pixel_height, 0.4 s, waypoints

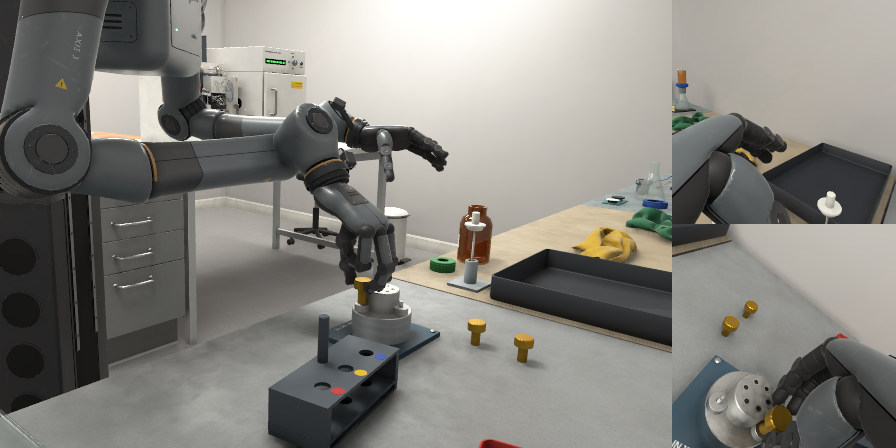R 48 244 770, 0 100 1, 74 1 -68, 27, tips 17 25 124, 25 68 125, 6 68 124, -13 40 67. L 163 122 1129, 45 64 -62, -89 32 -32, 96, tips 17 13 122, 29 -106 123, 6 -107 125, -18 -107 121. Base. Camera 337, 1 21 98, 100 -4 0

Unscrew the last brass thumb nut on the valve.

R363276095499568500499t500500500i500500500m500500500r500500500 L415165216
